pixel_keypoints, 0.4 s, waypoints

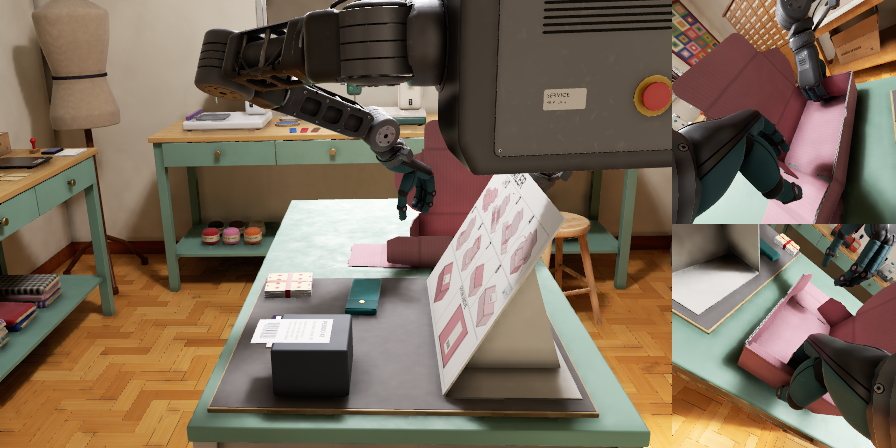R 416 47 1491, 27 92 28, -96 22 18, 4, tips 14 40 122, 18 59 124, 4 59 123, -12 60 120. L 173 -31 1469, 2 93 37, -76 26 -60, 50, tips 15 -8 125, 21 -71 126, 4 -73 125, -12 -73 122. Base. Camera 1362, -3 -95 -31

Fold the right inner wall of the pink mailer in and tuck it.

R676455500691530500683533499t503526487i502481492m501491496r500499499 L584399503569477517587471503t500484499i500504499m500503499r500500500 B500500500
